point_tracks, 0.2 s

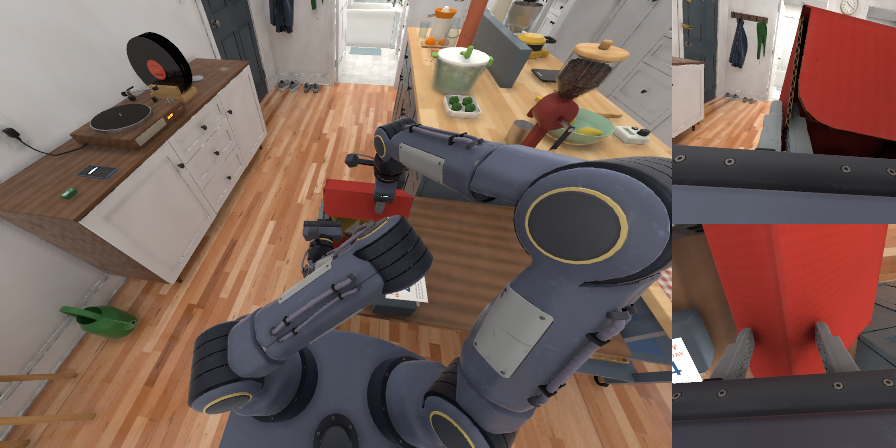R 124 -72 637, 3 41 91, 14 -90 40, 61. L -33 -64 707, 5 -89 45, 99 1 -10, 4. Base. Camera 687, 0 -61 -80
0: (386.1, 171.8, 0.528)
1: (377.7, 210.4, 0.621)
2: (379.5, 185.9, 0.654)
10: (321.3, 237.5, 0.653)
11: (328.2, 202.6, 0.706)
12: (320.7, 202.6, 0.709)
base: (0.000, 0.000, 0.000)

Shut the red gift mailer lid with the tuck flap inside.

0: (385.6, 172.1, 0.529)
1: (377.2, 210.0, 0.623)
2: (379.1, 186.4, 0.654)
10: (321.5, 237.6, 0.653)
11: (329.0, 202.6, 0.706)
12: (321.3, 202.5, 0.709)
